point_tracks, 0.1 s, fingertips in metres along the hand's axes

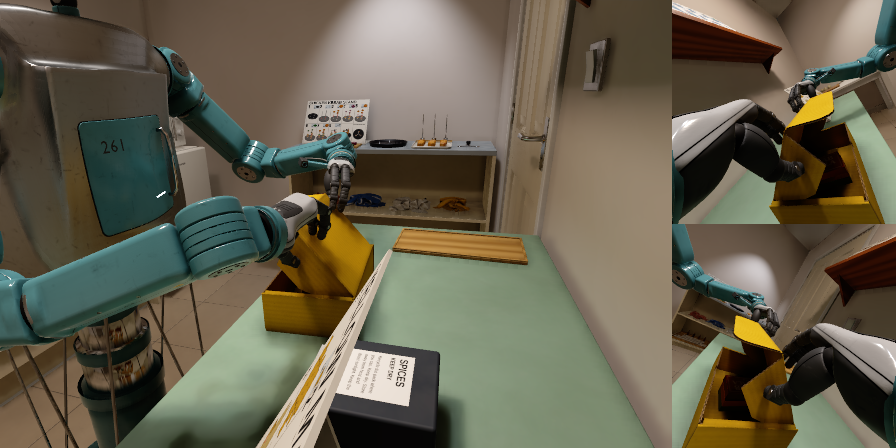R -48 33 597, 16 53 83, 50 -77 40, 43, tips 16 18 125, 21 77 125, 4 75 125. L -6 -30 779, -11 94 -33, -20 30 93, 44, tips 16 -18 125, 21 -78 126, 4 -75 125. Base. Camera 1162, -3 -95 -32
0: (282.8, 198.5, 0.497)
1: (292.9, 260.8, 0.584)
2: (314.7, 228.4, 0.609)
3 thumb: (0.016, 0.018, 0.125)
4 index: (0.021, 0.077, 0.125)
5 middle: (0.004, 0.075, 0.125)
10: (338.5, 155.4, 0.818)
11: (329.2, 213.3, 0.808)
12: (335.2, 202.5, 0.749)
13 thumb: (0.016, -0.018, 0.125)
14 index: (0.021, -0.078, 0.126)
15 middle: (0.004, -0.075, 0.125)
base: (0.000, 0.000, 0.000)

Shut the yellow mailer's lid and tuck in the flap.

0: (271.6, 207.0, 0.512)
1: (288.9, 272.5, 0.589)
2: (303.6, 240.1, 0.621)
3 thumb: (0.015, 0.019, 0.124)
4 index: (0.021, 0.075, 0.125)
5 middle: (0.003, 0.076, 0.126)
10: (329.1, 163.0, 0.820)
11: (326.8, 221.5, 0.818)
12: (325.6, 213.3, 0.760)
13 thumb: (0.016, -0.019, 0.125)
14 index: (0.021, -0.074, 0.126)
15 middle: (0.004, -0.076, 0.126)
